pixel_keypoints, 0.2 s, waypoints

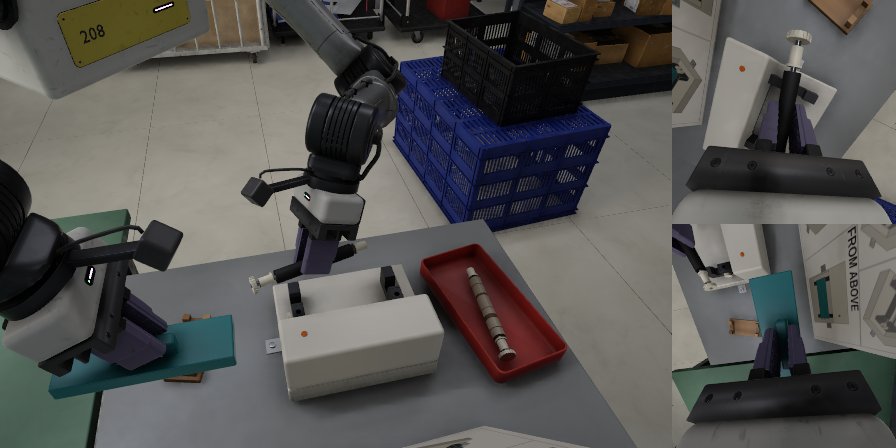R -173 104 420, 42 61 67, 21 66 -73, 13. L -30 47 617, -22 92 33, -42 -39 82, 17. Base. Camera 583, -1 -74 -67

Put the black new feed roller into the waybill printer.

R189562499306658488304686510 L524424513495545506499555527 B500500500
